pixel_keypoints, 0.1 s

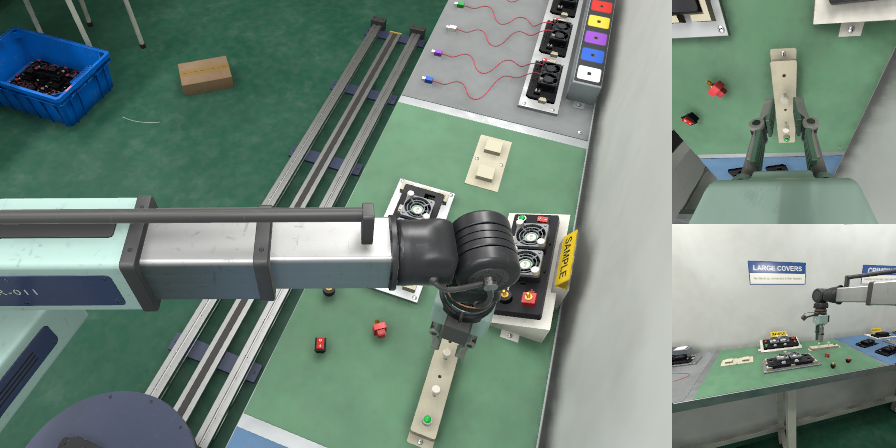R 163 169 791, 0 61 80, 93 29 -23, 24. Base. Camera 796, 0 -61 -79

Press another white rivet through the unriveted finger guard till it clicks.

R627615500598669500627685500 B500500500
